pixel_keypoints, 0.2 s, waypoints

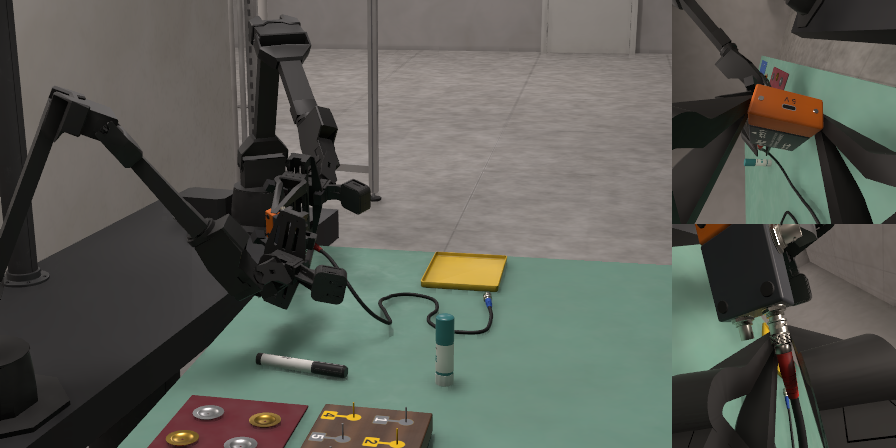R -36 25 1730, 43 -27 86, 19 -90 -38, 10. L -91 -1 1794, -34 50 -80, 2 85 52, 50. Camera 628, -2 -96 -28

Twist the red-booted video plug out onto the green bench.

R439563502475532500478511500 L470449501443523498443471501
